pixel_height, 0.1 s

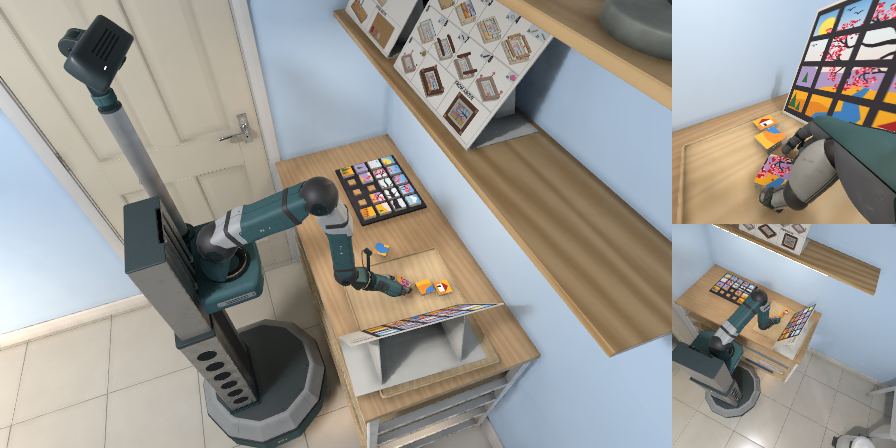R 156 1198 742, 46 71 52, 75 0 -66, 37, tips 15 11 124, 15 83 125, 6 44 74. Base. Camera 1227, -4 76 65, 100 6 0

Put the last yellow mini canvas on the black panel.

R400284019500500499499t500500500i500500500m500500499 B500500500
